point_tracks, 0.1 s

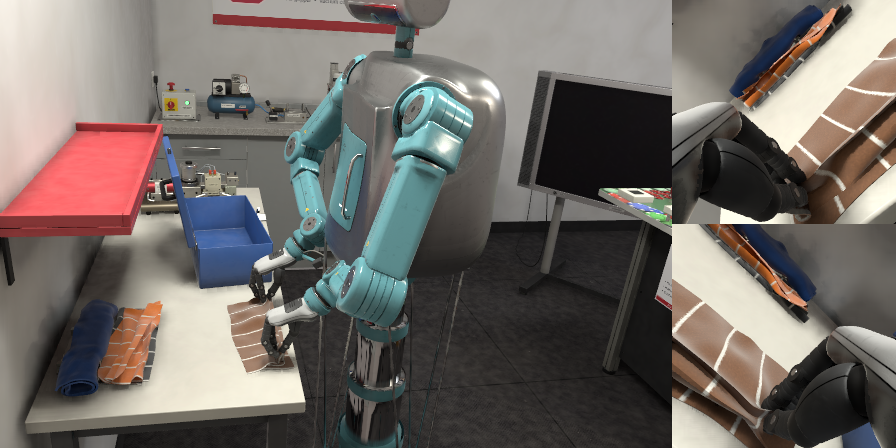R -185 187 1485, -21 92 34, -96 -13 -24, 0, tips 12 36 125, 22 46 124, 4 50 126. L -129 275 1272, -21 92 34, 96 13 25, 0, tips 15 -37 125, 23 -50 126, 4 -48 123. Base. Camera 768, 6 -93 -37
0: (270.5, 253.8, 1.445)
1: (266.2, 296.5, 1.488)
2: (258.4, 295.7, 1.483)
3: (0.012, 0.036, 0.125)
4: (0.022, 0.046, 0.124)
5: (0.004, 0.050, 0.126)
10: (286.0, 301.2, 1.231)
11: (280.4, 349.3, 1.274)
12: (271.4, 348.6, 1.269)
13: (0.015, -0.037, 0.125)
14: (0.023, -0.050, 0.126)
15: (0.004, -0.048, 0.123)
base: (0.000, 0.000, 0.000)

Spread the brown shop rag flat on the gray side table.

0: (271.6, 253.8, 1.445)
1: (268.5, 296.3, 1.489)
2: (260.7, 295.7, 1.484)
3: (0.015, 0.036, 0.123)
4: (0.021, 0.057, 0.126)
5: (0.004, 0.058, 0.125)
10: (287.1, 301.5, 1.232)
11: (282.8, 349.8, 1.276)
12: (273.7, 349.3, 1.271)
13: (0.016, -0.036, 0.123)
14: (0.021, -0.057, 0.125)
15: (0.004, -0.060, 0.124)
